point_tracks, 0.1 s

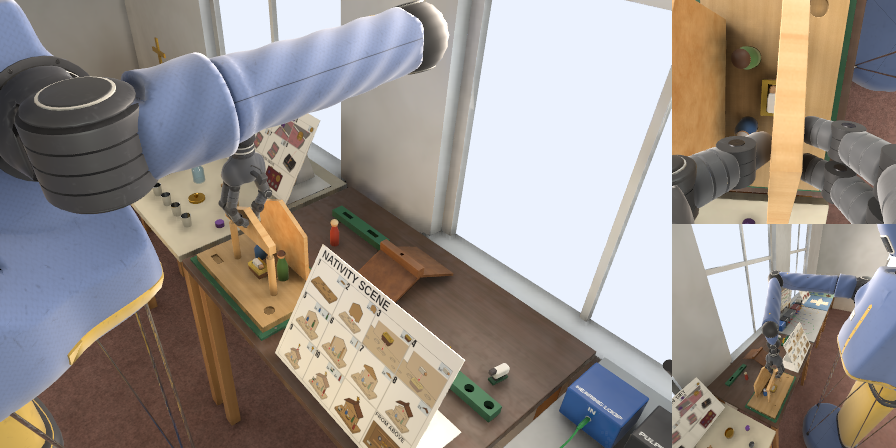R -223 -24 1402, -2 80 60, -77 37 -52, 14, tips 0 -18 176, 15 19 177, -15 19 178. Base. Camera 1048, -1 -80 -60
0: (243.3, 172.8, 1.330)
1: (252.9, 211.0, 1.410)
2: (241.5, 215.8, 1.393)
3: (0.000, -0.018, 0.176)
4: (0.015, 0.019, 0.177)
5: (-0.015, 0.019, 0.178)
base: (0.000, 0.000, 0.000)

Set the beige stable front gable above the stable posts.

0: (243.2, 174.0, 1.332)
1: (250.7, 212.9, 1.409)
2: (243.9, 215.8, 1.399)
3: (0.000, 0.002, 0.167)
4: (0.015, 0.002, 0.171)
5: (-0.015, 0.002, 0.172)
